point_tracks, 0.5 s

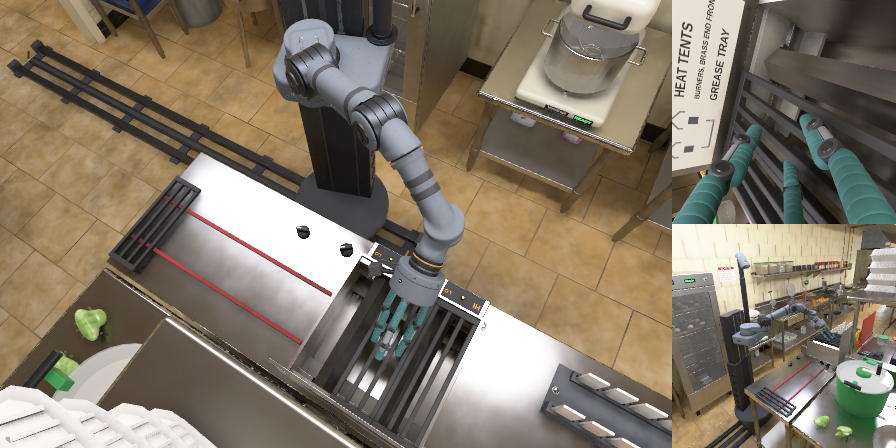R 106 263 973, -35 88 33, -53 -47 70, 52. Base. Camera 2072, -8 -44 -89
0: (406.7, 299.2, 0.934)
1: (395.0, 356.6, 0.948)
2: (374.5, 334.3, 0.999)
base: (0.000, 0.000, 0.000)

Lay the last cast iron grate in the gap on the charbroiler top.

0: (405.3, 290.8, 0.915)
1: (393.3, 349.5, 0.929)
2: (372.5, 327.1, 0.980)
